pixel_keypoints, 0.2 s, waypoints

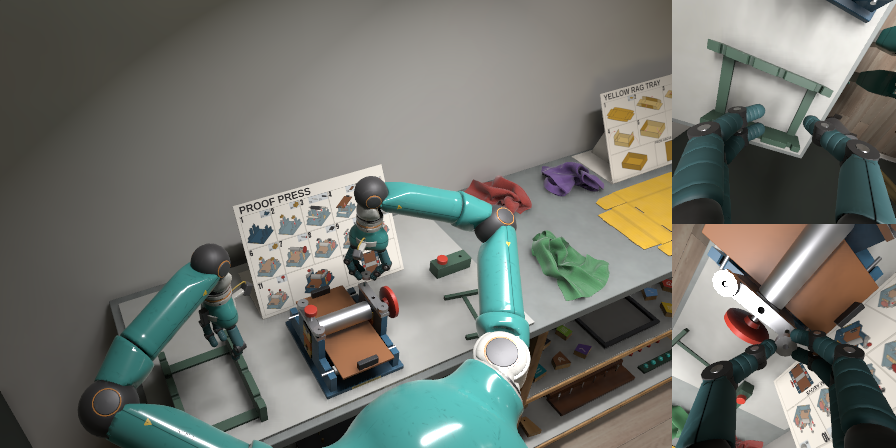R 73 116 1441, 0 78 63, -94 -21 25, 15, tips 0 -17 145, 12 15 146, -12 15 146. L -229 255 1274, 2 78 62, 70 43 -56, 42, tips 0 30 146, 12 -29 146, -12 -29 146. Base. Camera 1177, 0 -78 -63

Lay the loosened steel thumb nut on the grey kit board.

R538506500540567500533562500t500514495i500489496m500487495 L383620500t500500500m500500500 B500500500
